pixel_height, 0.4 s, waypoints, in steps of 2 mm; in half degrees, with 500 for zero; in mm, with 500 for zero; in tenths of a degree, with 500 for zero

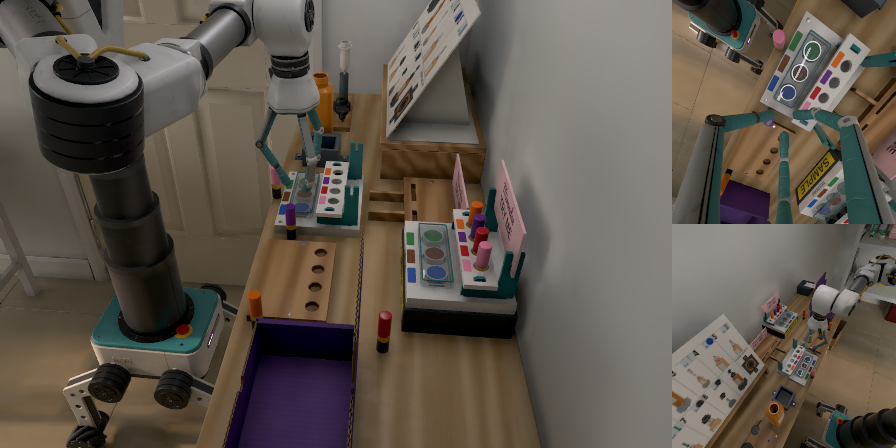R -59 534 826, 4 100 0, 100 -4 -8, 33, tips 0 -23 199, 20 12 199, -19 12 199. Base. Camera 1486, 1 61 79, 100 -1 0

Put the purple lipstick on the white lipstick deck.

R289191472501500503501t500500500i501500500m499500501 B500501500
